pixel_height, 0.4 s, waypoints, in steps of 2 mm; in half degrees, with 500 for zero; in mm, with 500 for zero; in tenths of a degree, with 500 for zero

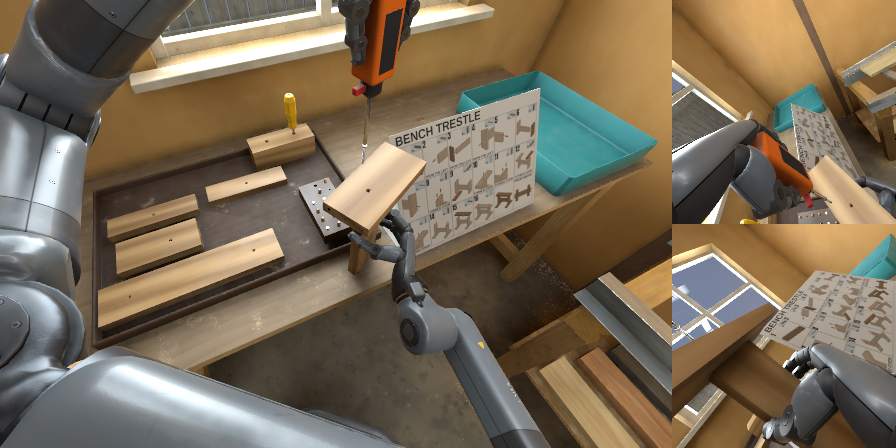R 63 494 366, -78 -2 62, 62 -1 78, 63, tips 17 8 124, 27 87 125, 6 87 125, -16 88 121. L 48 163 385, 2 100 4, -73 4 -68, 35, tips 16 -18 123, 26 -70 125, 6 -71 125, -14 -63 121. Base. Camera 1498, 0 80 60, 100 0 0

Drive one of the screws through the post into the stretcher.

R367225499499500499485t503548487i501473496m500482497r495494500 L387071659499502500485t505459486i497530489m500520491r500500500 B500500500
